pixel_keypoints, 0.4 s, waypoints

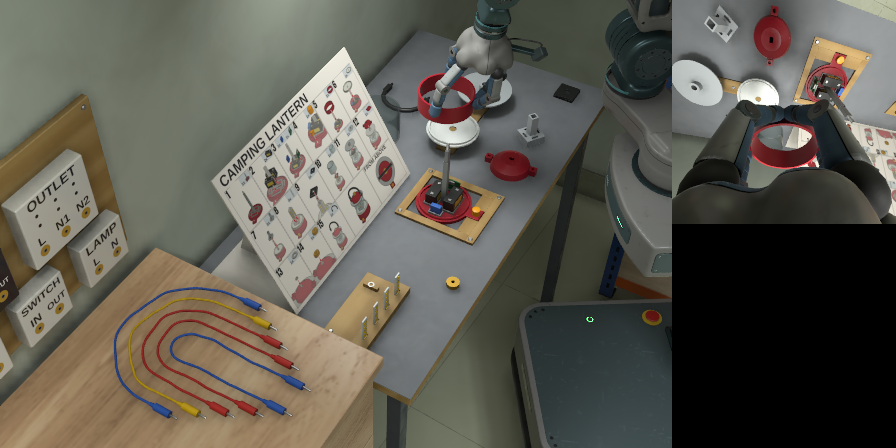R 264 -241 1839, -6 65 75, -89 31 -35, 80, tips 0 -12 157, 12 0 157, 0 87 156, -86 0 157. Base. Camera 1370, -3 -68 -73

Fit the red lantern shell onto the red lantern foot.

R652278450660345451621364453t500503499i494500497m500482504r517500504 B500500500
